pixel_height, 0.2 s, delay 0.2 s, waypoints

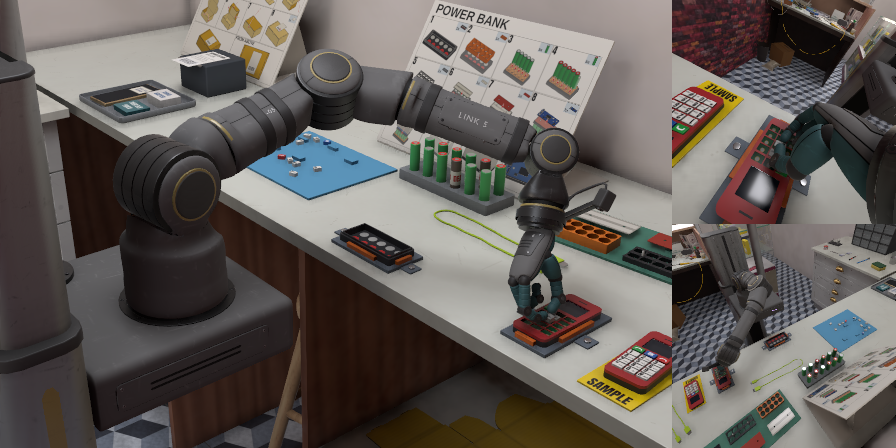R 276 618 994, 35 91 -25, -78 14 -60, 0, tips 15 30 91, 15 47 92, 6 36 58. Base. Camera 640, 0 44 90, 100 0 0

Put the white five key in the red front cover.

R547319020498500499500t500501498i500497499m500500500 B499500500
